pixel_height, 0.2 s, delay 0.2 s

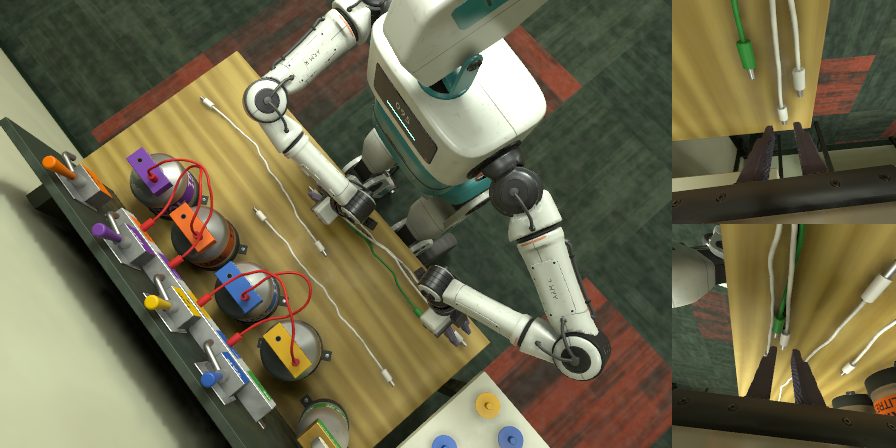R -49 1299 399, -38 84 39, -71 0 -71, 23. L 310 1297 25, 37 84 -40, 73 0 68, 32. Base. Camera 1354, 0 97 23, 100 0 0

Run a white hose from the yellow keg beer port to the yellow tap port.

R317192047499500500500 L458334048 B500500500
